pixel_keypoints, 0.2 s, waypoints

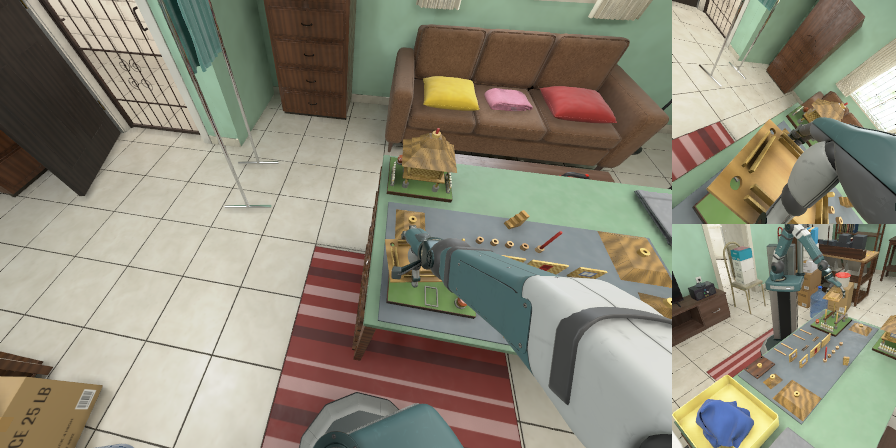R 192 90 677, 5 58 81, 0 -81 58, 96, tips 15 -21 118, 21 112 121, 4 112 123. Base. Head 72 54. Camera 803, 0 -58 -81

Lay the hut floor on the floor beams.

R582512502577581501569522501t500531507i499477506m500487501 B495500503 E497500
